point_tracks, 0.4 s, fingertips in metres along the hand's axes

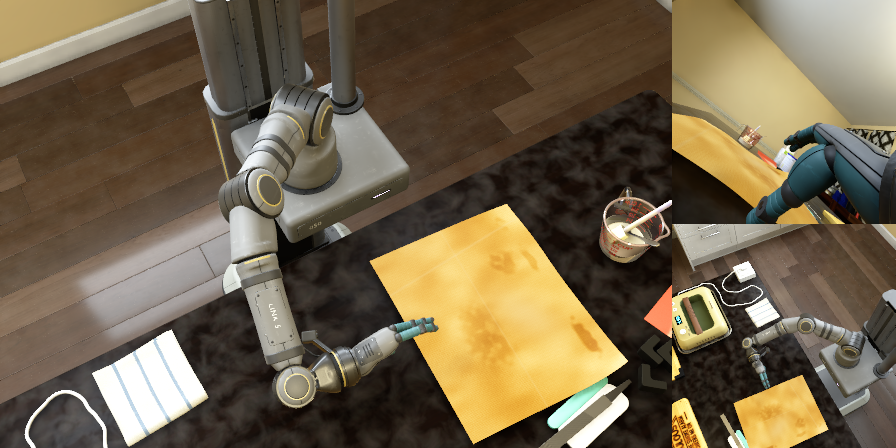R 124 191 1246, 69 2 72, 62 -55 -57, 81, tips 13 -11 103, 18 89 104, 3 90 105. Camera 1217, -3 -55 -84
0: (361.4, 343.2, 1.159)
1: (389.1, 350.2, 1.274)
2: (429.3, 322.4, 1.217)
3 thumb: (0.013, -0.011, 0.103)
4 index: (0.018, 0.089, 0.104)
5 middle: (0.003, 0.090, 0.105)

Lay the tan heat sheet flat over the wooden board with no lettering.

0: (367.8, 309.3, 1.080)
1: (382.1, 329.5, 1.198)
2: (433.2, 301.6, 1.157)
3 thumb: (0.013, -0.010, 0.103)
4 index: (0.018, 0.089, 0.105)
5 middle: (0.004, 0.089, 0.106)
